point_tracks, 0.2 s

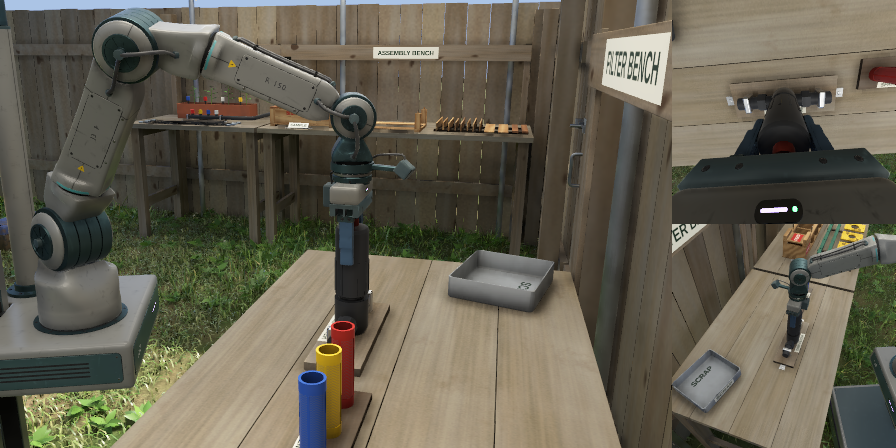R 26 46 1034, 0 96 27, -25 26 -93, 55. Camera 479, 0 -96 -27
0: (351.1, 179.6, 1.002)
1: (355.4, 243.8, 1.069)
2: (345.2, 257.5, 0.999)

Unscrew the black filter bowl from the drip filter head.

0: (351.3, 177.4, 1.000)
1: (352.5, 242.1, 1.064)
2: (349.6, 254.7, 1.002)
